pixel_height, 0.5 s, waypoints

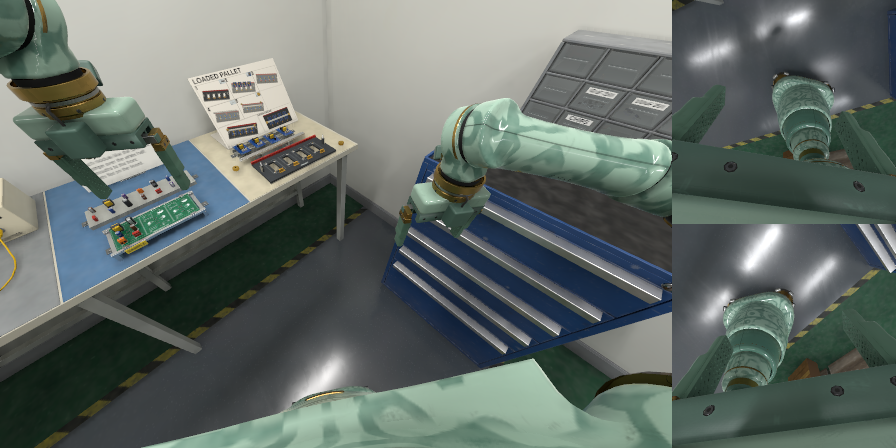R 184 356 270, 0 100 0, 98 0 18, 110. L -309 234 277, 0 100 0, 98 0 18, 110. Base. Head -10 50. Camera 590, 0 77 64, 100 0 0

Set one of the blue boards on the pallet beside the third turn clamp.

R427233234 L142184355 B526496509
